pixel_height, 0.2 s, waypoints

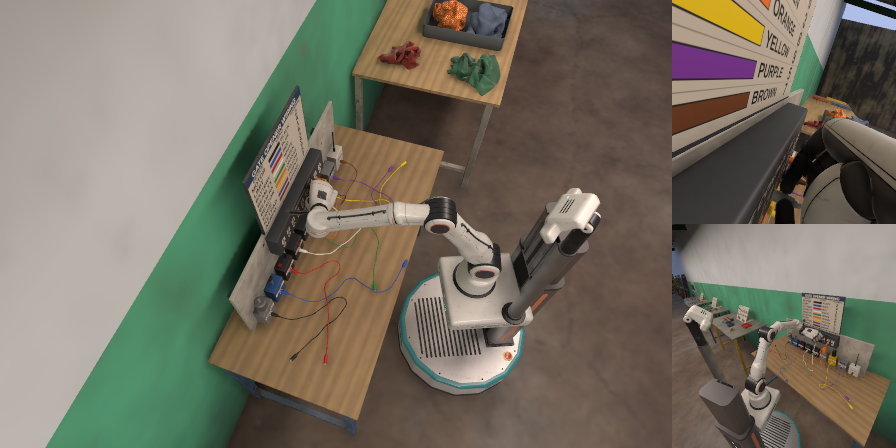R -186 1569 1030, -27 88 38, 28 -31 91, 0, tips 22 52 154, 26 81 157, 9 64 89, -15 61 79, -31 59 72. Base. Camera 1819, -5 87 50, 100 5 0

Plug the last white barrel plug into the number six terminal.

R309197249500500500501t501498500i500502500m500500500r500500500l501500500 B500500500
